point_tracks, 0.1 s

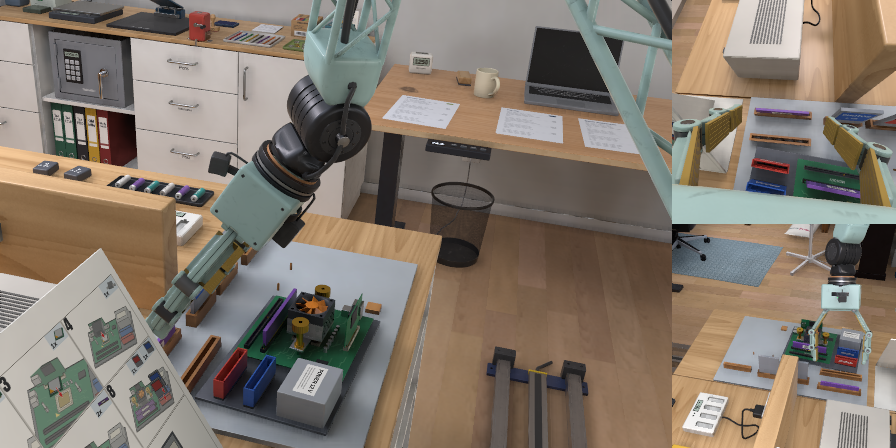R -211 108 1005, -60 71 38, 25 -29 92, 144. Base. Camera 682, 7 -89 -45
0: (230.2, 240.9, 0.959)
1: (155.4, 325.6, 0.929)
2: (207.6, 279.4, 1.080)
base: (0.000, 0.000, 0.000)

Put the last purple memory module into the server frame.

0: (211.9, 249.5, 0.944)
1: (141.2, 339.0, 0.926)
2: (194.0, 279.5, 1.072)
